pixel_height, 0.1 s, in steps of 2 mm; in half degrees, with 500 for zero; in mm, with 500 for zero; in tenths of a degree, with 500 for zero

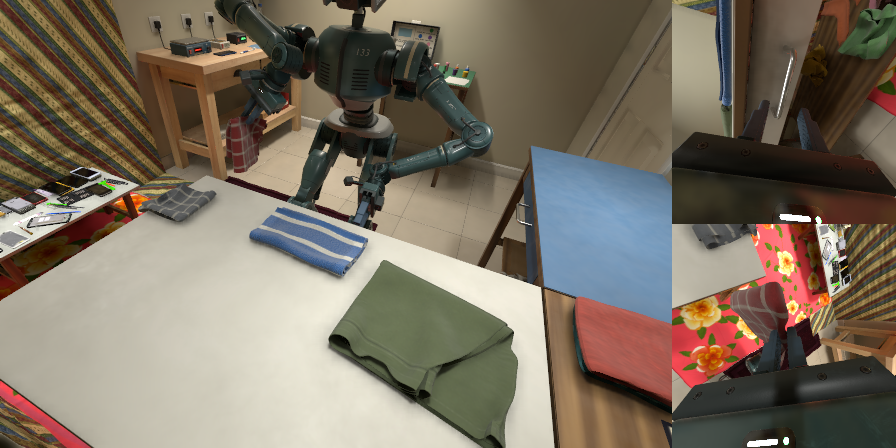R -226 342 892, -57 80 17, -68 -58 45, 11. L 106 576 723, -36 35 -87, 14 94 32, 41. Base. Camera 1275, 4 62 78, 100 -7 0

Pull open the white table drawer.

R247116467500500500498 L357225349 B500500500
